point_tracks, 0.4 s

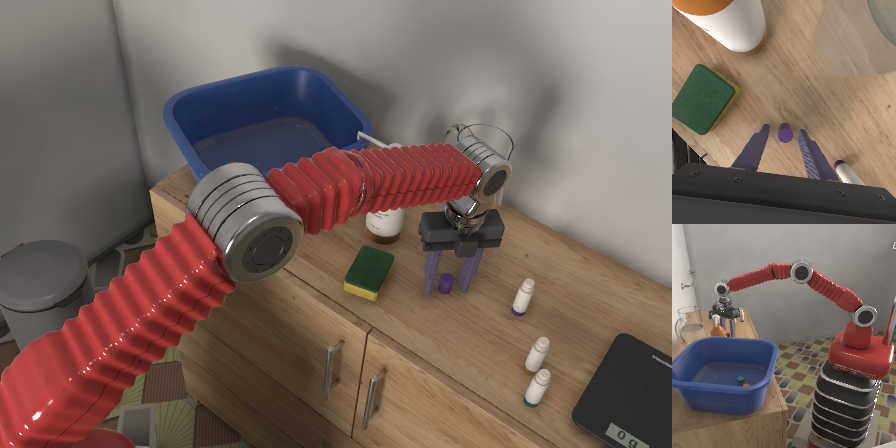R 197 109 1201, -5 70 71, 99 -5 13, 54. Camera 931, 6 -71 -71
0: (457.5, 237.7, 1.116)
1: (425.1, 285.1, 1.196)
2: (465.1, 282.6, 1.205)

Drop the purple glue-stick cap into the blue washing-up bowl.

0: (456.8, 238.6, 1.117)
1: (435.8, 285.0, 1.200)
2: (454.1, 283.7, 1.204)
